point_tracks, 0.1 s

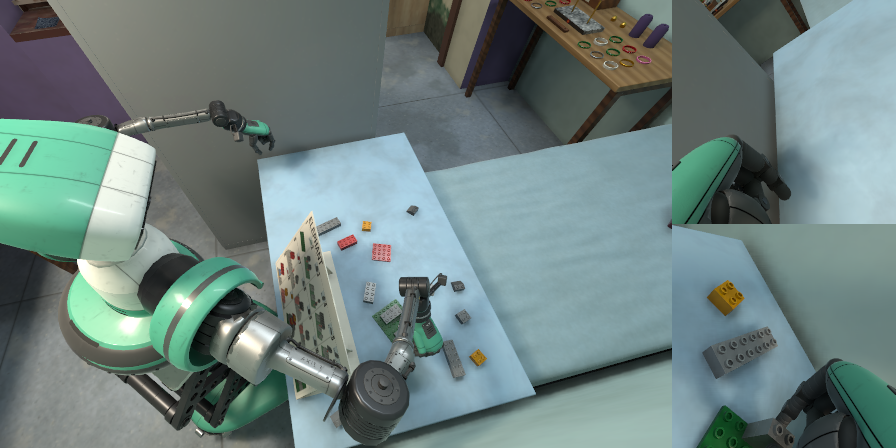R 236 344 878, -14 63 76, 56 68 -46, 6, tips 15 32 124, 16 61 125, 7 45 62, -10 43 56, -22 42 51. L -262 -274 1158, 2 53 85, -87 43 -25, 14, tips 15 -27 124, 15 -67 125, 7 -43 74, -10 -40 66, -21 -39 60. Base. Camera 1697, -3 -53 -85
0: (435.9, 329.7, 0.787)
1: (416.1, 341.7, 0.884)
2: (422.4, 349.8, 0.872)
3: (0.015, 0.032, 0.124)
4: (0.016, 0.061, 0.125)
5: (0.007, 0.045, 0.062)
6: (-0.010, 0.043, 0.056)
7: (-0.022, 0.042, 0.051)
10: (256.5, 122.8, 1.056)
11: (259.8, 150.5, 1.153)
12: (268.3, 147.1, 1.162)
13: (0.015, -0.027, 0.124)
14: (0.015, -0.067, 0.125)
15: (0.007, -0.043, 0.074)
16: (-0.010, -0.040, 0.066)
17: (-0.021, -0.039, 0.060)
base: (0.000, 0.000, 0.000)

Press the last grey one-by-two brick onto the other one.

0: (436.4, 329.0, 0.780)
1: (415.9, 340.5, 0.879)
2: (423.5, 350.0, 0.865)
3: (0.015, 0.027, 0.124)
4: (0.015, 0.067, 0.125)
5: (0.007, 0.044, 0.064)
6: (-0.011, 0.042, 0.057)
7: (-0.022, 0.041, 0.052)
10: (256.3, 122.7, 1.056)
11: (259.8, 150.4, 1.153)
12: (268.1, 147.1, 1.162)
13: (0.015, -0.026, 0.124)
15: (0.006, -0.044, 0.074)
16: (-0.010, -0.041, 0.065)
17: (-0.021, -0.039, 0.059)
